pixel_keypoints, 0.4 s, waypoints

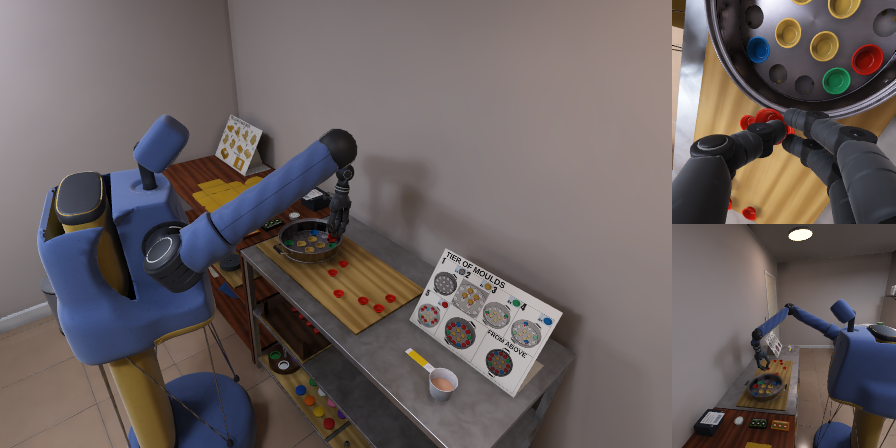R -2 35 1746, -15 93 33, 53 -21 82, 0, tips 0 -9 176, 15 9 178, -15 9 178. Base. Camera 1093, 2 -85 -52

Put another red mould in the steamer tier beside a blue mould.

R491487513484526513487525513t500504498i500497498m500497499 B500500500
